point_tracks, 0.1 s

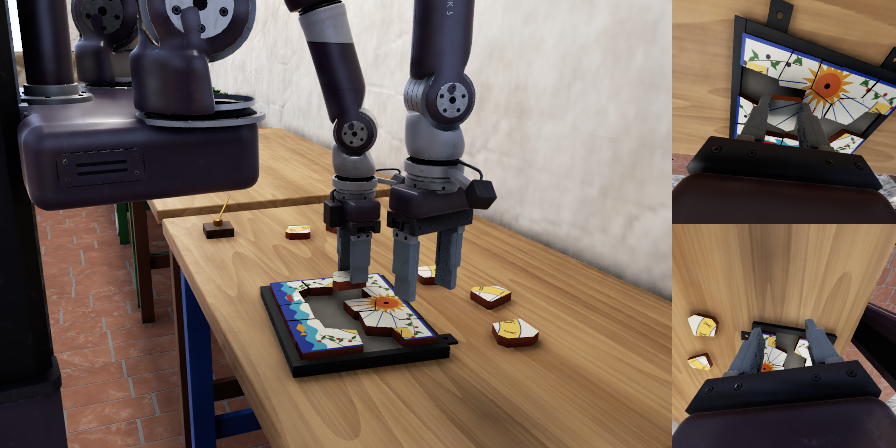R 109 72 774, -2 96 29, -80 15 -58, 58. L 27 73 1019, -1 96 29, 36 28 -89, 41. Base. Camera 431, 1 -96 -29
0: (431.5, 185.8, 0.740)
1: (447.2, 275.5, 0.796)
2: (401.1, 288.6, 0.752)
10: (353.6, 195.9, 0.984)
11: (359.3, 275.1, 0.992)
12: (344.7, 262.1, 1.046)
base: (0.000, 0.000, 0.000)

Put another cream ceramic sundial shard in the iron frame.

0: (439.6, 182.8, 0.733)
1: (455.9, 273.7, 0.789)
2: (407.8, 286.0, 0.747)
10: (358.6, 198.6, 0.979)
11: (362.2, 276.8, 0.992)
12: (352.3, 266.4, 1.036)
